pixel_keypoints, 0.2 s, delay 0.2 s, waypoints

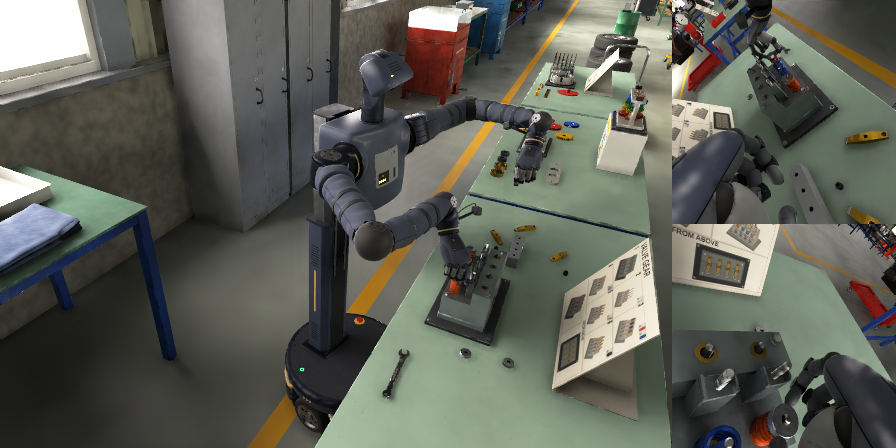R 343 161 1361, -2 85 53, 31 51 -81, 19, tips 17 23 107, 18 69 108, 6 45 63, -10 43 56, -22 42 51. L 628 -138 1655, -3 85 53, 47 -45 76, 11, tips 18 -29 106, 17 -66 108, 7 -44 74, -9 -41 66, -21 -39 59. Base. Camera 1823, 3 -85 -53

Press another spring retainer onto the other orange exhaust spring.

R625530499614575501623589496t500499500i500501500m500498509r500498504l500498504 L687391500680436502678443498t500500500i499500500m500500500r500500500l500500499 B500500500
